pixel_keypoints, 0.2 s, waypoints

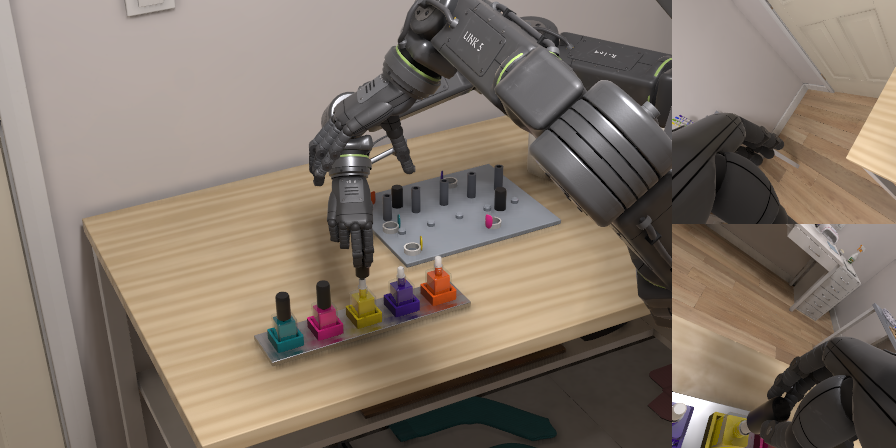R 38 46 1640, 4 86 50, 2 50 -86, 14, tips 13 26 104, 21 53 105, 5 52 105, -9 36 47, -18 35 42. L 31 -63 1253, 4 86 50, 100 -5 -1, 81, tips 13 10 103, 18 -89 104, 3 -90 105, -11 -90 102, -24 -88 86. Base. Camera 993, -4 -86 -51

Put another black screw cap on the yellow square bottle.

R522447503524548500525559507t502511497i498494498m500494497r500500500l500500500 L524266500571412500482417500 B499499500
